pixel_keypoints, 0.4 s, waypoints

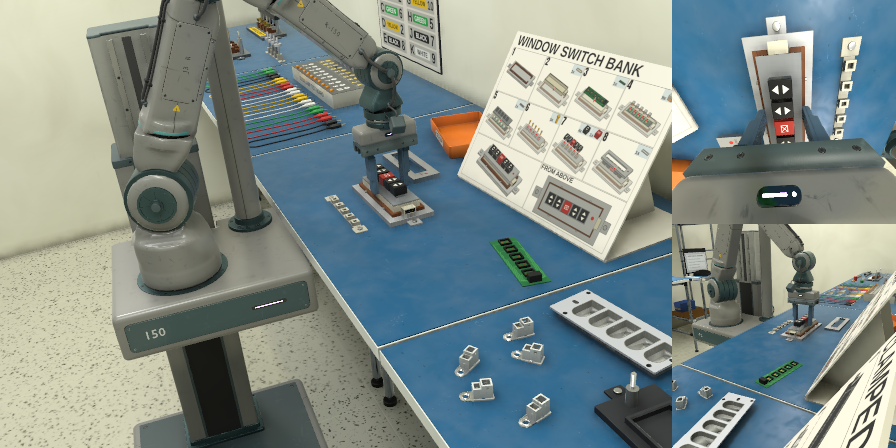R 102 -78 1381, 12 88 45, -94 25 -25, 51. Base. Camera 601, -12 -89 -45

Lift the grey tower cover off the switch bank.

R546339496566423495537434497
